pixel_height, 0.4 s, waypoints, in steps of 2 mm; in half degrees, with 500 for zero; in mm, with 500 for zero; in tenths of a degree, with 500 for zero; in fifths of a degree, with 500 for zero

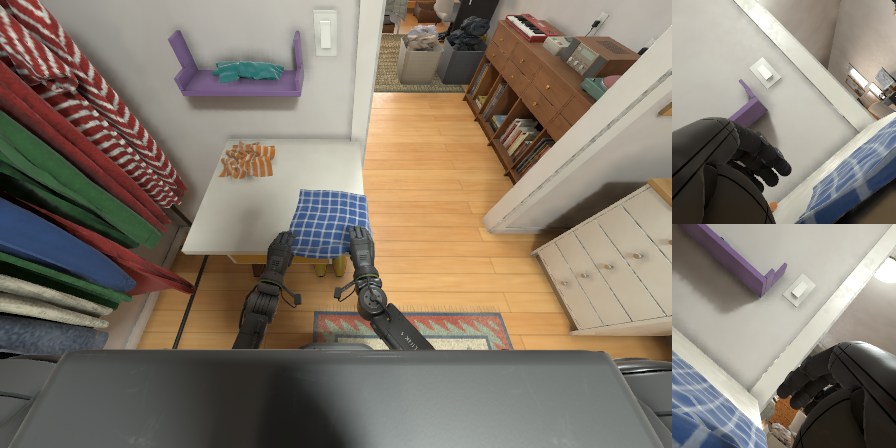R 52 596 321, -8 67 74, -7 -74 67, 56, tips 13 5 105, 18 73 106, 3 74 106, -11 74 102, -23 74 92. L -134 617 316, 14 64 76, -11 77 -63, 53, tips 13 -6 104, 18 -71 105, 3 -72 105, -11 -72 102, -23 -73 92. Base. Head 0 57. Camera 1469, 0 84 54, 100 0 0

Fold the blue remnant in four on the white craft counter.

R353245435t500500500i500500500m500500500r500500500l500501500 L291246424500500500485t500492500i500509500m500508500r500508500l500501499 B500500500
